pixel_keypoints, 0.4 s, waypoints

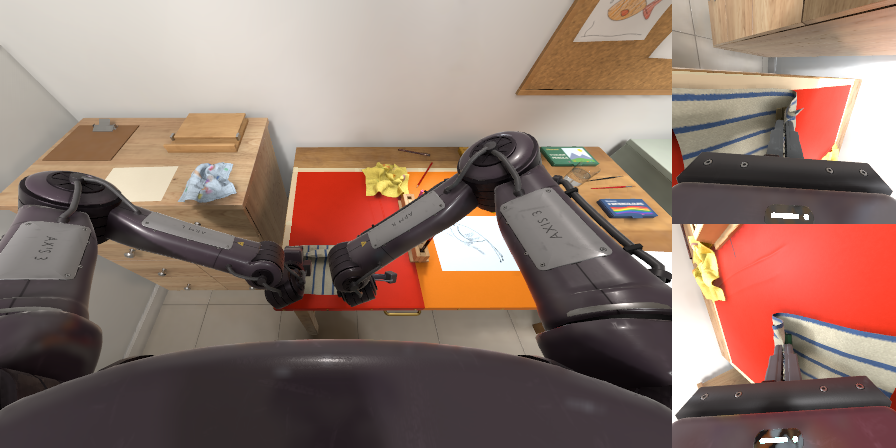R 46 95 682, 0 -19 98, 1 98 19, 2. L -111 98 681, -1 -19 98, 0 -98 -19, 2. Base. Head 0 56. Camera 1409, 0 -56 -83

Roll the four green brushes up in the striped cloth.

R517574501514541497514555501 L456575502463542498463557502 B500500500 E499500
